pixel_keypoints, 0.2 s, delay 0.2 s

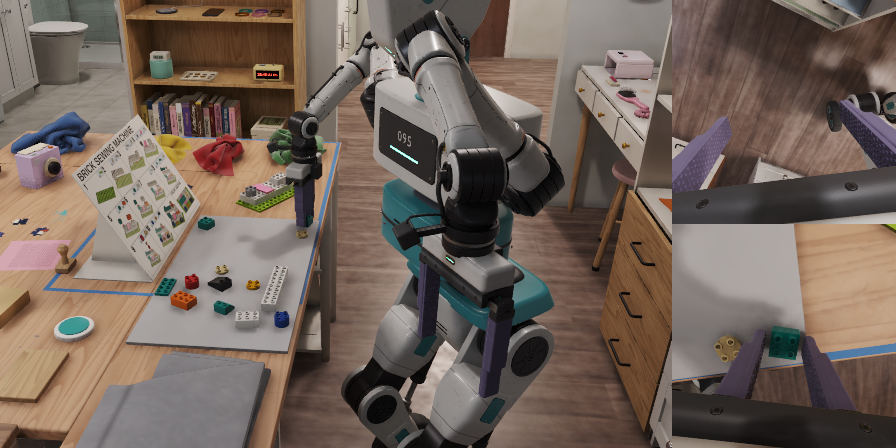R -82 -17 1869, 0 89 46, 37 -42 83, 43. L 159 174 927, -1 89 45, -45 -41 79, 128. Base. Camera 861, 1 -89 -45

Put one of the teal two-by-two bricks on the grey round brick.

R468427500466493505471484495 L626578500 B500500500
